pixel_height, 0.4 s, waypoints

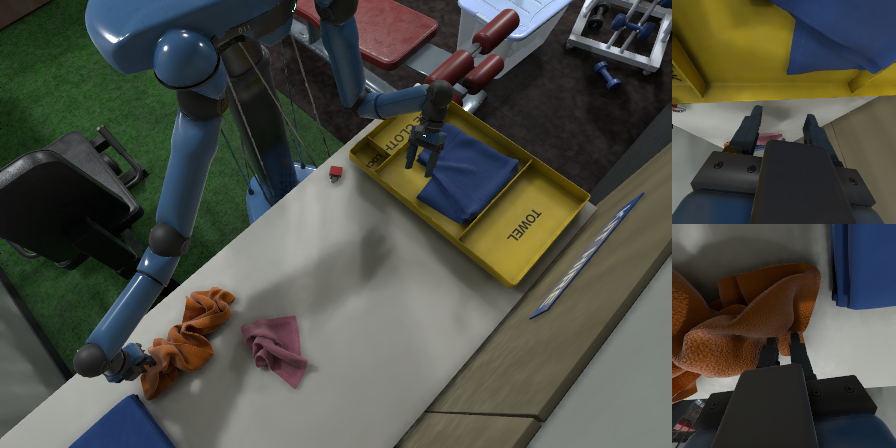R -577 1189 113, 7 100 5, -74 9 -66, 20. L 207 1088 663, -20 77 -60, 74 -29 -61, 60. Base. Camera 1206, -4 91 41, 100 4 0

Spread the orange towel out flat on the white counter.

R149361006504500498489 L418168117500500500500 B500500500
